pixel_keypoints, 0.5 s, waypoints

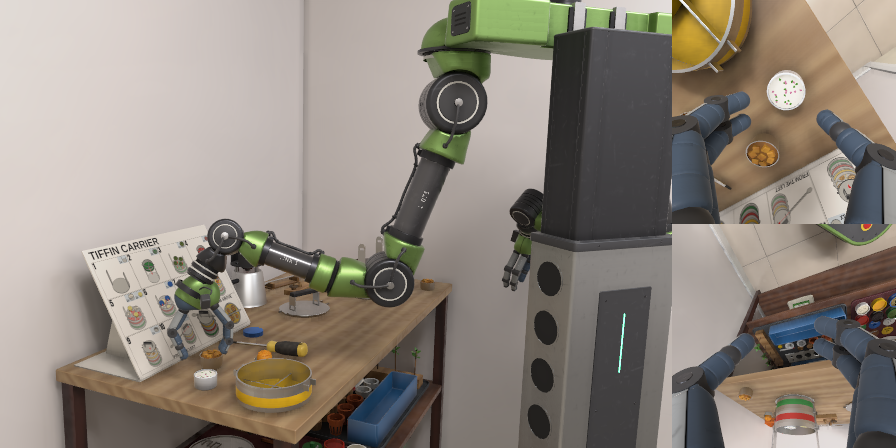R 492 153 1596, -17 92 35, -64 17 -75, 56, tips 0 -37 145, 12 36 146, -12 36 147. L -273 257 1208, 8 99 11, -94 11 -33, 62, tips 0 40 145, 12 -39 147, -12 -39 147. Base. Camera 1342, 2 -99 -15

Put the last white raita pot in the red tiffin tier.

R690523500685577502671588498t500500500i500500501m500501500 L362633504346724503389712505t500500500i500500500m500500500 B500500500
